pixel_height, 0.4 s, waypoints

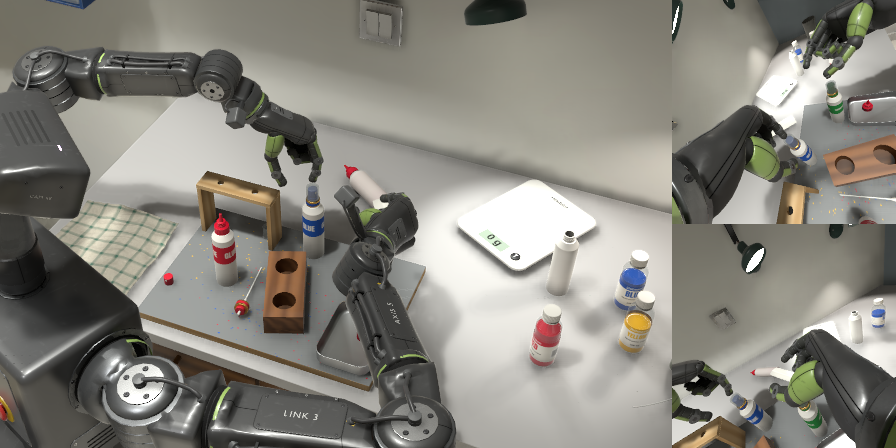R 59 966 1108, -35 45 82, 89 -11 44, 23, tips 15 20 124, 15 74 126, 6 44 74, -10 40 66, -22 39 59. L -63 994 1214, 8 99 -14, -99 6 -15, 21, tips 15 -21 124, 15 -73 126, 6 -43 74, -10 -40 66, -21 -39 60. Base. Camera 1187, 0 67 74, 100 0 0

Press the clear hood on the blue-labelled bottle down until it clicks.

R371205221500500500501t500500500i500500500m500500498r500500500l500500500 L296184176501500500499t500500500i499500500m500500500r500500500l500500500 B500500500
